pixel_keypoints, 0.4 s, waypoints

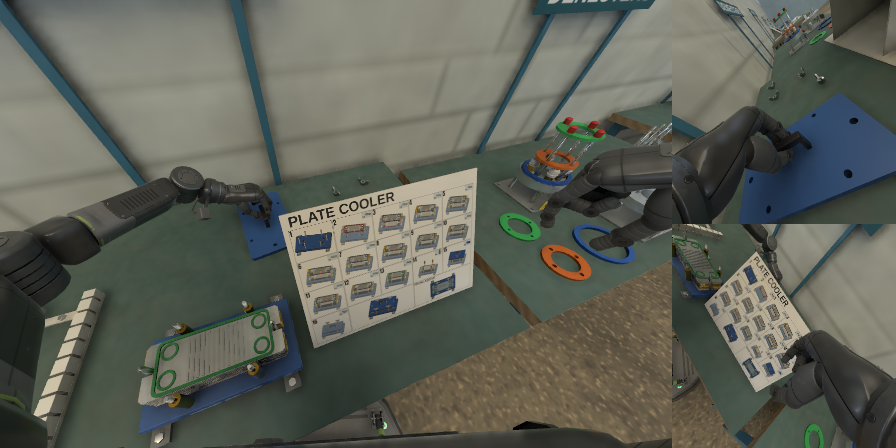R 316 8 297, 0 67 74, -75 -50 44, 25, tips 15 19 124, 15 74 125, 6 43 74, -10 40 66, -22 39 60. L -223 -29 699, 24 55 80, -86 51 -9, 0, tips 15 -38 124, 25 -54 126, 5 -52 124, -10 -40 59, -21 -40 53. Base. Head -3 46. Camera 538, 0 -67 -75

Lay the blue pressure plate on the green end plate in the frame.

R838383498755520503718496496t500500500i500500500m500500500r500500500l500500500 L402436470422479474429474474t503478491i496514494m500507496r500499498l500499498 B500500500
